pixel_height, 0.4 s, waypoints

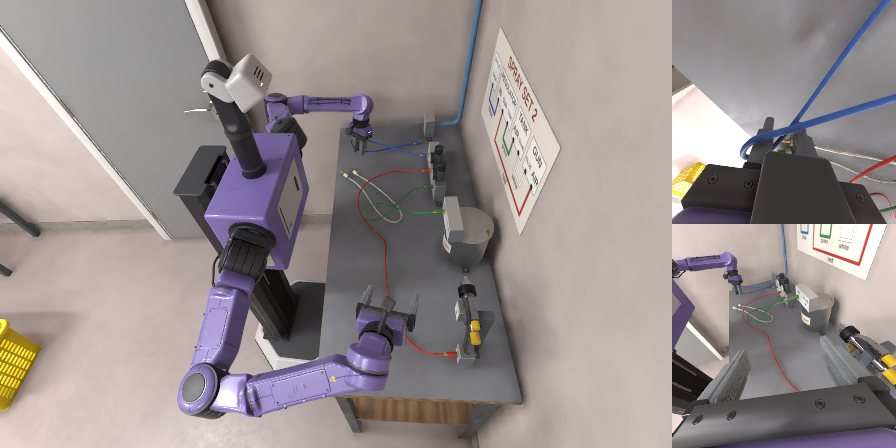R 36 751 380, 29 42 86, 95 -4 -31, 94. L -25 1016 1222, -13 98 -12, 70 0 -72, 28. Base. Camera 1080, -10 77 63, 99 12 0

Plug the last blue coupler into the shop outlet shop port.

R390295330500500500500 L361137119520521475502 B500500500
